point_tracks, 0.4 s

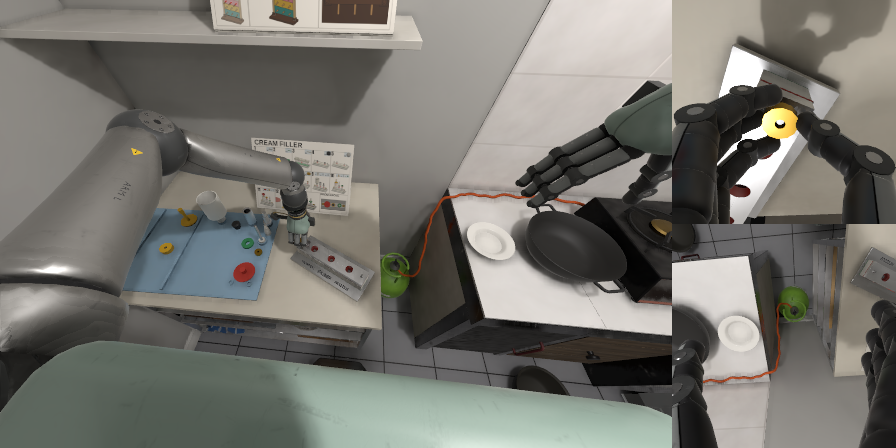R 377 -49 341, 0 60 80, -99 -8 6, 126, tips 0 -75 145, 23 74 147, 0 74 147, -23 74 147. L -122 54 830, 0 60 80, 23 -78 58, 24, tips 0 18 144, 23 -11 144, 0 -23 147, -23 -9 144. Base. Camera 1604, 0 -60 -80
0: (679.4, 112.4, 0.245)
1: (634.1, 194.4, 0.337)
2: (532.2, 187.4, 0.345)
3: (0.000, -0.075, 0.145)
4: (0.023, 0.074, 0.147)
5: (0.000, 0.074, 0.147)
6: (-0.023, 0.074, 0.147)
10: (297.9, 217.4, 0.734)
11: (304.0, 232.7, 0.843)
12: (300.3, 242.4, 0.817)
13: (0.000, 0.018, 0.144)
14: (0.023, -0.011, 0.144)
15: (0.000, -0.023, 0.147)
16: (-0.023, -0.009, 0.144)
base: (0.000, 0.000, 0.000)

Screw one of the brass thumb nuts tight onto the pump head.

0: (679.8, 112.1, 0.245)
1: (634.3, 194.2, 0.336)
2: (532.2, 187.3, 0.345)
10: (298.5, 217.7, 0.734)
11: (306.5, 236.5, 0.833)
12: (299.1, 239.3, 0.826)
13: (0.000, 0.006, 0.140)
14: (0.023, -0.010, 0.144)
15: (0.000, -0.003, 0.141)
16: (-0.023, -0.009, 0.143)
